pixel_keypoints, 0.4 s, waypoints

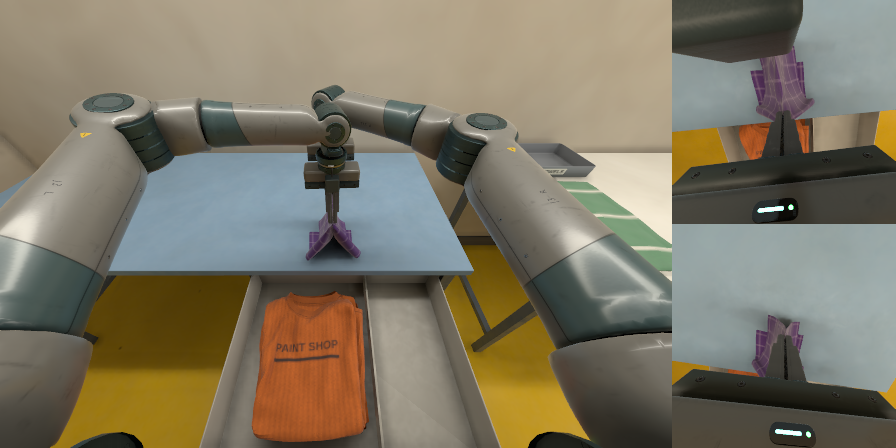R -14 -110 728, 0 70 71, 100 -2 2, 2. L -10 -18 638, 0 70 71, 100 -3 3, 2. Base. Head 0 45. Camera 1420, 0 -70 -71

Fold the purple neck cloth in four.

R506380460503434466507434464 L501418454505475458495474463 B500500500
